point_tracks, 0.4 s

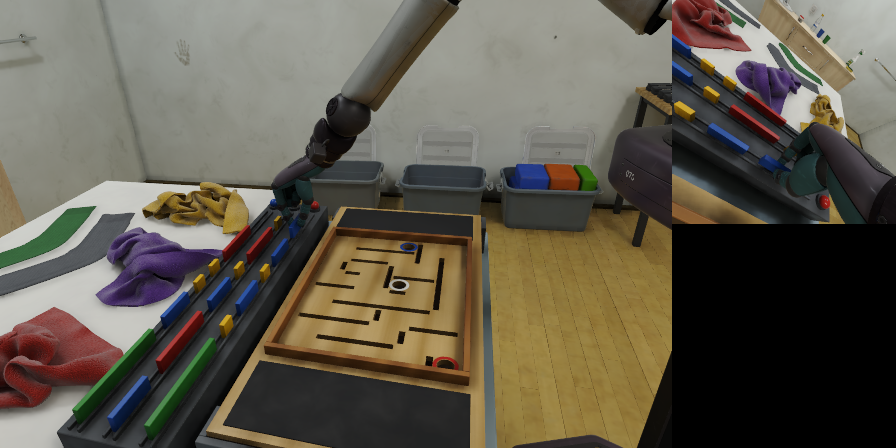R -80 -8 901, 6 89 45, -96 -7 26, 0, tips 15 37 124, 16 55 126, 7 44 67, -10 41 60, -22 40 55. Base. Camera 481, -6 -89 -45
0: (288.4, 161.3, 0.847)
1: (299.3, 219.5, 0.898)
2: (289.8, 218.8, 0.904)
3: (0.015, 0.037, 0.124)
4: (0.016, 0.055, 0.126)
5: (0.007, 0.044, 0.067)
6: (-0.010, 0.041, 0.060)
7: (-0.022, 0.040, 0.055)
base: (0.000, 0.000, 0.000)

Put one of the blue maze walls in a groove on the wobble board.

0: (316.9, 144.3, 0.796)
1: (330.8, 206.4, 0.847)
2: (320.6, 206.2, 0.853)
3: (0.016, 0.043, 0.122)
4: (0.017, 0.049, 0.124)
5: (0.006, 0.044, 0.067)
7: (-0.021, 0.040, 0.054)
